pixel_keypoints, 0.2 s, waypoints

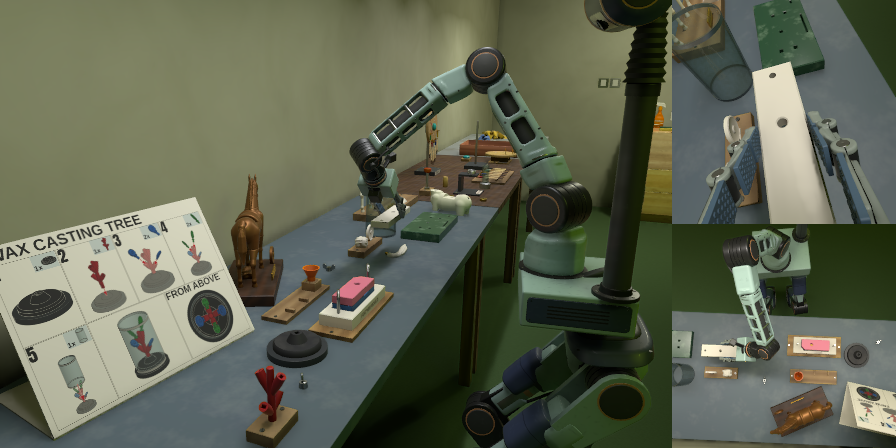R 163 -40 1628, 31 48 82, 91 9 -40, 52. Base. Camera 554, -1 -96 -27

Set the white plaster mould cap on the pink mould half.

R544446499544477498563479501 B500523500
